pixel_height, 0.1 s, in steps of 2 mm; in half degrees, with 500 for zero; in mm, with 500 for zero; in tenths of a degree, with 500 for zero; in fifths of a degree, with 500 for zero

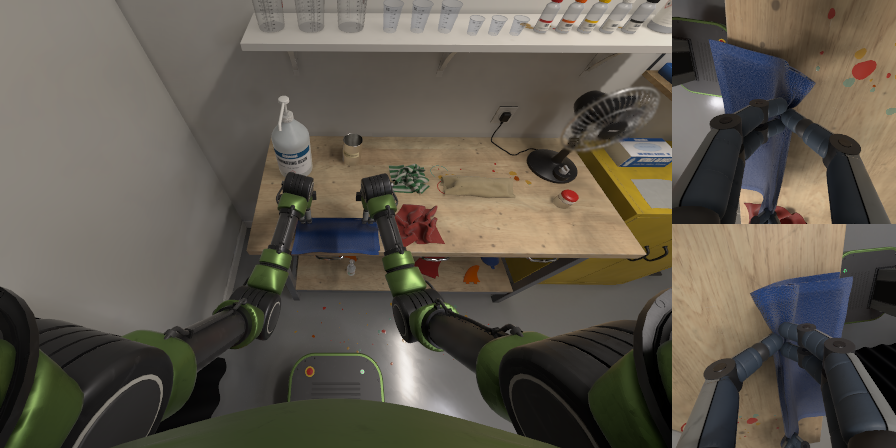R 112 787 510, 0 99 -10, 0 -10 -99, 0, tips 0 -10 145, 12 3 146, -12 3 146. L -107 787 514, 0 99 -10, -3 10 99, 0, tips 0 6 145, 12 -6 146, -12 -5 146. Base. Head 0 58. Camera 1770, 0 85 53, 100 0 0

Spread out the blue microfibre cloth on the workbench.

R365215485498500500500t500533479i500476486m500476486 L306214485498500500500t500469479i500525485m500525486 B500500500
